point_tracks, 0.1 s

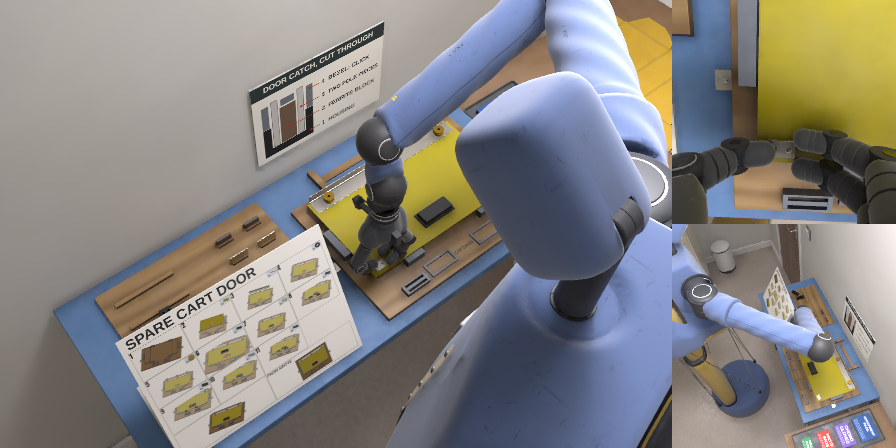R 95 81 1631, 0 58 82, 79 -50 35, 15, tips 0 -20 159, 15 18 160, -15 18 160. Base. Camera 1402, 1 -58 -81
0: (381.5, 228.9, 1.533)
1: (372.3, 264.8, 1.625)
2: (384.9, 256.4, 1.637)
3: (0.000, -0.020, 0.159)
4: (0.015, 0.018, 0.160)
5: (-0.015, 0.018, 0.160)
base: (0.000, 0.000, 0.000)

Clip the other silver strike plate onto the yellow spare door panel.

0: (381.4, 229.6, 1.535)
1: (372.1, 265.5, 1.626)
2: (385.0, 256.9, 1.639)
